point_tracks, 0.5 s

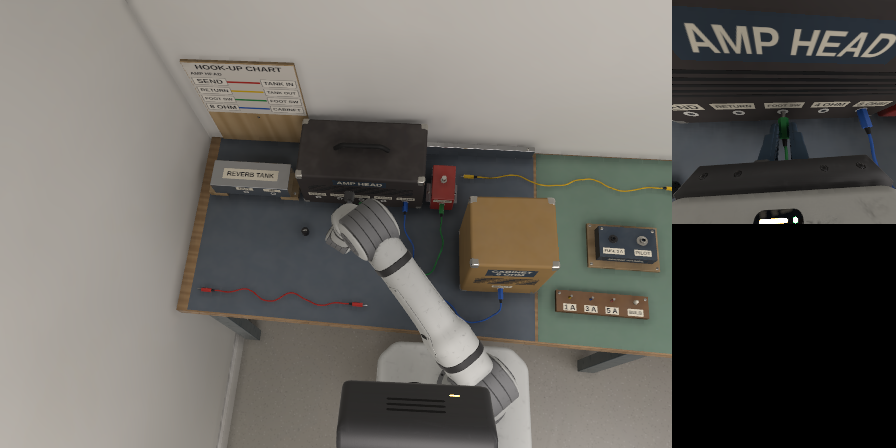R 70 -43 1673, 25 -35 91, 97 1 -26, 14. Base. Camera 1609, -10 -35 -93
0: (349.8, 222.4, 1.565)
1: (353.3, 208.2, 1.678)
2: (364.5, 208.3, 1.669)
base: (0.000, 0.000, 0.000)

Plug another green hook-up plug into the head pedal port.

0: (350.3, 216.4, 1.571)
1: (356.2, 202.6, 1.682)
2: (362.8, 202.6, 1.677)
